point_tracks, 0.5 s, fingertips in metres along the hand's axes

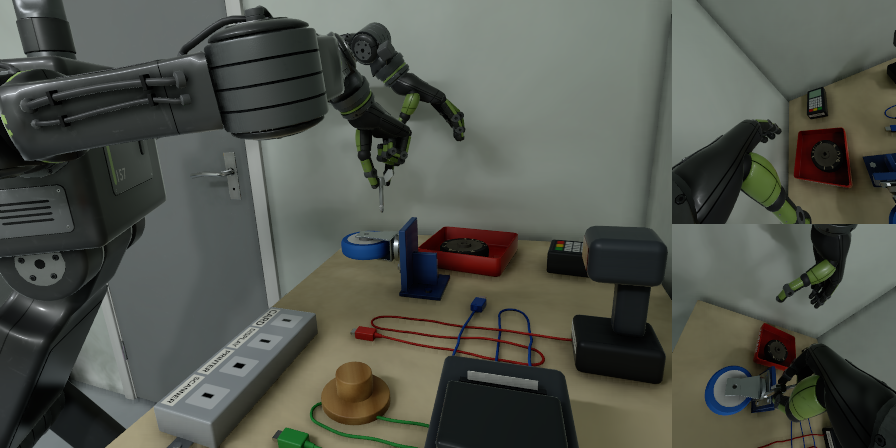R 80 -79 747, 8 96 27, 79 -23 56, 4, tips 15 33 124, 16 59 126, 7 45 62, -10 43 56, -22 42 51. L 189 -174 870, 8 96 27, -100 7 4, 96, tips 15 19 119, 21 -113 120, 4 -113 122, -13 -114 118, -28 -111 98. Base. Camera 351, -8 -96 -28
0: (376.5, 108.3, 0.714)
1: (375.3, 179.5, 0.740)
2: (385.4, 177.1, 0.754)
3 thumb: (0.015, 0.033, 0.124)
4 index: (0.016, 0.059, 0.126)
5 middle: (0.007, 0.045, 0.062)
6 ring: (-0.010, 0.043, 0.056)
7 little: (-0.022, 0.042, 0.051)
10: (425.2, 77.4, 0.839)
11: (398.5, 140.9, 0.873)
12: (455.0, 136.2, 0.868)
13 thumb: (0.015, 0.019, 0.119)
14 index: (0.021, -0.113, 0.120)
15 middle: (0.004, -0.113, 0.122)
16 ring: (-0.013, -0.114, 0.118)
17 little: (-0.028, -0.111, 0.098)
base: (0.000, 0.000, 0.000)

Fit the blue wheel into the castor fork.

0: (360.5, 127.3, 0.758)
1: (360.8, 193.5, 0.786)
2: (368.6, 191.5, 0.798)
3 thumb: (0.016, 0.046, 0.120)
4 index: (0.018, 0.046, 0.121)
6 ring: (-0.010, 0.044, 0.055)
10: (425.0, 77.5, 0.838)
11: (398.5, 141.1, 0.872)
12: (454.9, 136.3, 0.868)
15 middle: (0.004, -0.113, 0.121)
17 little: (-0.028, -0.110, 0.097)
